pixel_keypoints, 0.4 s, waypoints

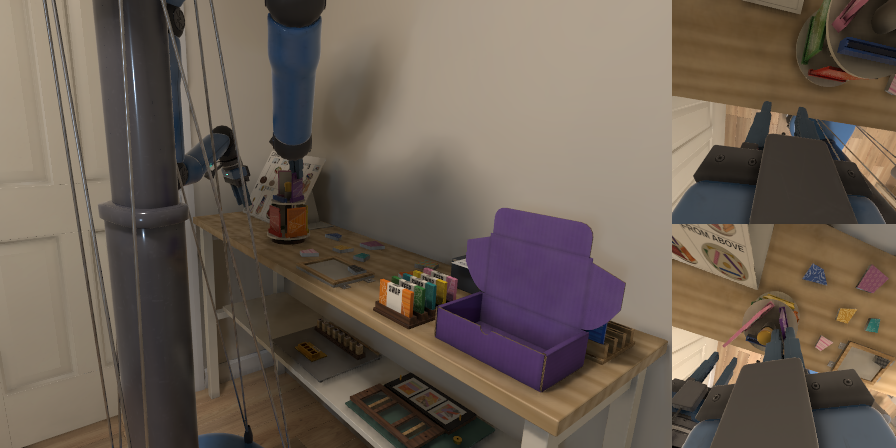R -128 -164 1459, 7 91 42, 91 11 -39, 8. L -309 -75 1486, 22 89 40, 59 21 -78, 36. Base. Camera 1253, 2 -97 -23

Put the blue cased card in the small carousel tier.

R457355494456409496466410493 L397415500 B500500500
